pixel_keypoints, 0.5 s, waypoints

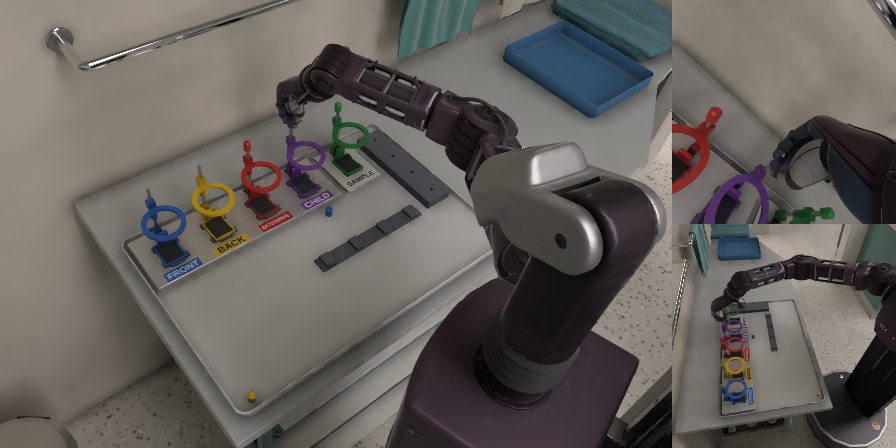R -84 -197 1170, -6 62 78, -61 -64 46, 4, tips 13 31 104, 20 49 105, 4 46 105, -9 36 47, -19 36 43. Base. Camera 1684, 7 -65 -76

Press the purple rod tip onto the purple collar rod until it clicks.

R459276497459352503453343500t502516494i498490496m500492496r500500500l501499501 B500500500
